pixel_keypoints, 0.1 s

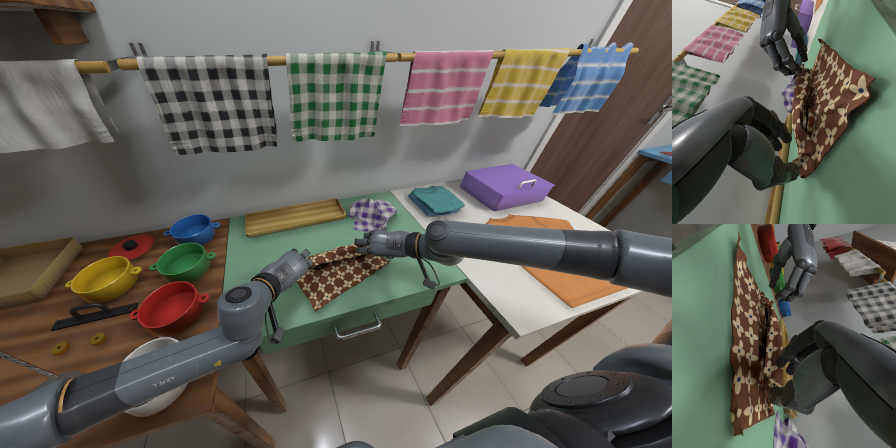R 96 75 672, -28 14 95, -95 -20 -25, 28, tips 17 25 124, 26 69 125, 6 69 124, -13 40 66. L -111 119 618, -15 10 98, -74 65 -18, 28, tips 16 -25 124, 26 -69 124, 6 -69 125, -13 -40 67. Base. Head -17 40. Camera 1318, 0 -77 -64

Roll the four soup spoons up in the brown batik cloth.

R553528478541534483524529480t500500500i500500500m500500500r500500499 L456565475450572477465550481t500500500i500500500m500500500r500500499 B500500500
